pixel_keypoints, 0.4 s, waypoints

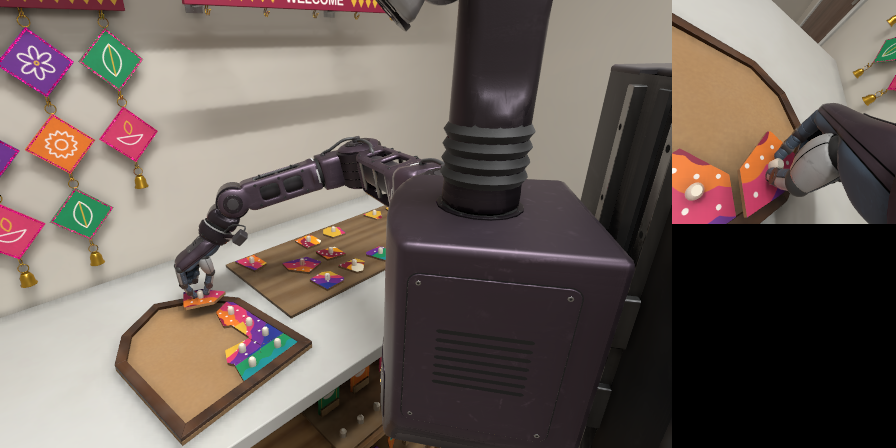R -277 138 803, 4 91 41, -92 20 -35, 4, tips 13 26 104, 13 48 105, 5 36 61, -9 34 53, -18 33 49. Base. Camera 1255, -3 -91 -40

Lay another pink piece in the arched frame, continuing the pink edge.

R347526492363604492355607494t500502500i500497500m500500500r500500500l500500501
